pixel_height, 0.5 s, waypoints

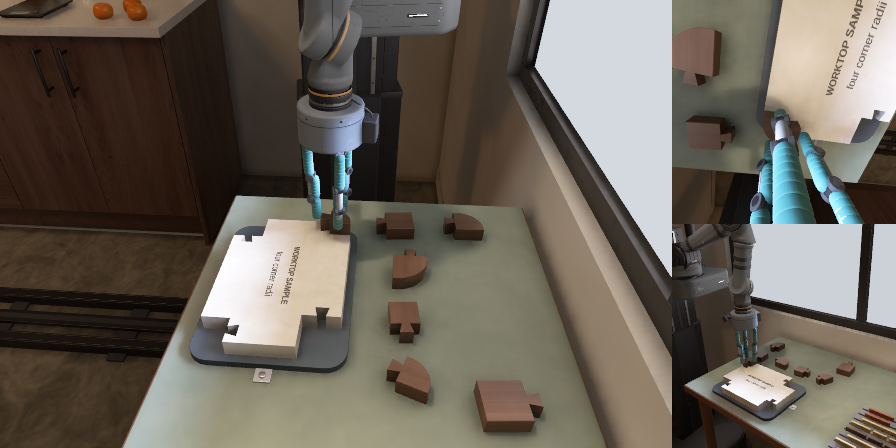R -12 495 689, 0 100 0, -65 0 -76, 39. Base. Camera 567, -1 60 80, 100 1 0

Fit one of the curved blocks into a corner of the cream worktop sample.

R332214066500500500490
